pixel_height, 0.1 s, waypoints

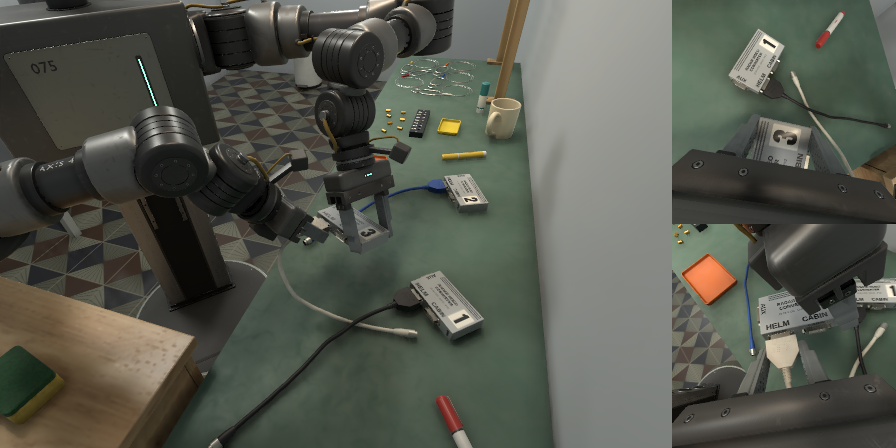R -59 434 488, 49 78 39, 64 -2 -77, 40. L 42 434 463, 18 87 -45, -75 -17 -63, 65. Camera 554, -3 66 75, 100 4 0

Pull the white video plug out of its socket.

R311228120500499500460 L370236121500500501490
